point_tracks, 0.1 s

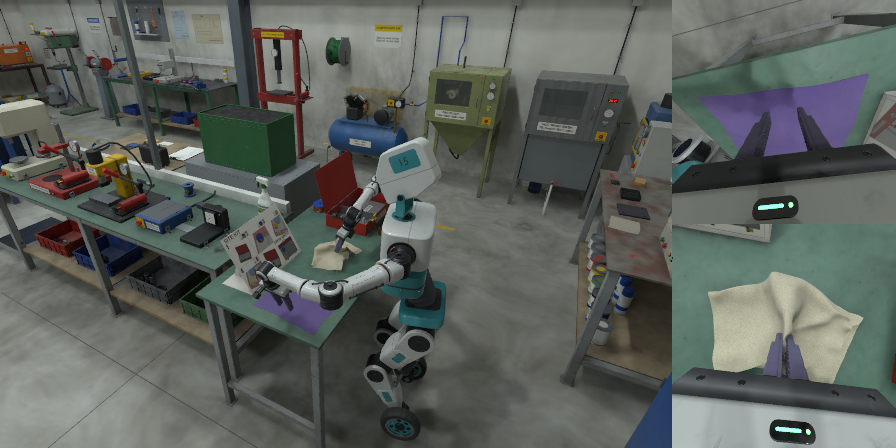R 8 138 2117, -30 74 60, 47 -44 77, 6. L -221 354 1710, 19 67 72, -84 -26 47, 50. Base. Camera 1219, 0 -87 -50
0: (343.6, 232.6, 2.045)
1: (335.4, 249.8, 2.107)
2: (337.7, 247.5, 2.127)
10: (276.0, 289.1, 1.623)
11: (278.2, 301.3, 1.726)
12: (290.6, 307.1, 1.693)
base: (0.000, 0.000, 0.000)

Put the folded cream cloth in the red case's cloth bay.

0: (343.6, 231.1, 2.040)
1: (335.5, 248.4, 2.103)
2: (337.6, 246.2, 2.122)
10: (276.1, 289.2, 1.624)
11: (278.2, 301.4, 1.726)
12: (290.7, 307.2, 1.693)
